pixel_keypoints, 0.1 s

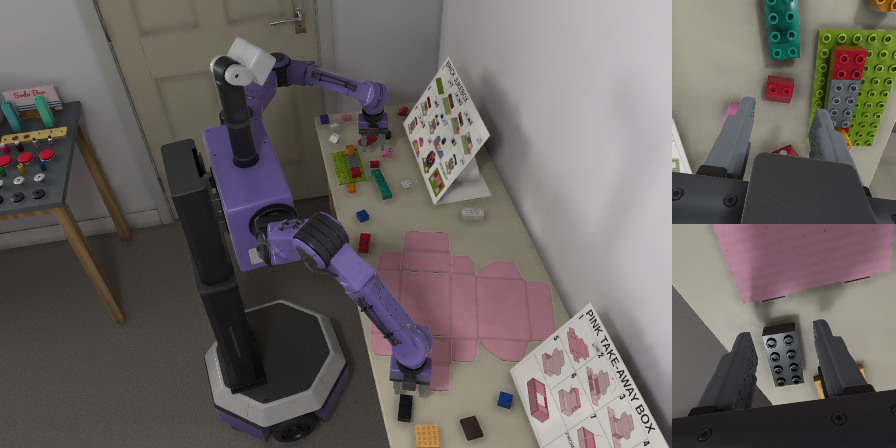R 180 405 1548, 5 66 75, 99 9 -15, 48. L 124 -258 2084, 5 67 74, -100 4 4, 48. Base. Camera 1479, -5 -67 -74

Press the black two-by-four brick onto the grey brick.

R571727488556760488585765488 L536340500 B500500500
